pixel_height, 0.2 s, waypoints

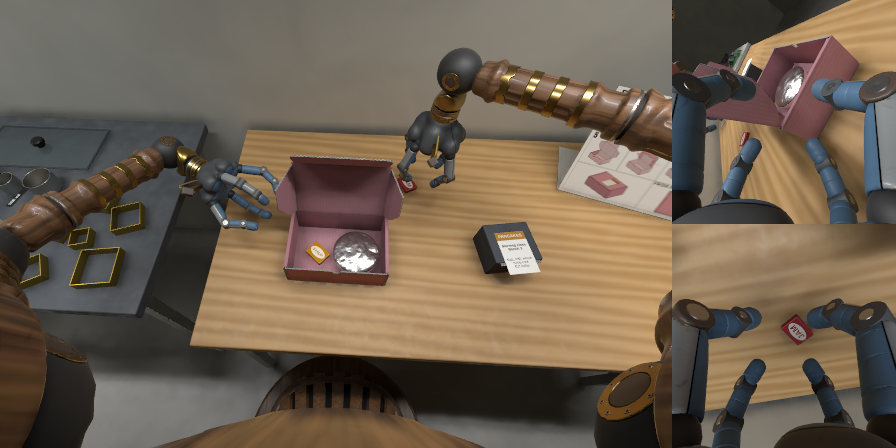R 233 668 560, -1 100 -1, -48 1 88, 73, tips 0 -47 179, 47 0 179, 0 46 179, -47 0 179. L -182 683 450, 87 23 -44, -48 15 -86, 88, tips 0 54 179, 54 0 178, 0 -54 179, -53 0 178. Base. Camera 807, 0 86 51, 100 0 0

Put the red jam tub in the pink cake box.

R414167102502504499502t500499500i501500500m500501500r499500500 L263206124500500500499t500501500i500500500m500501500r500500500 B500500500
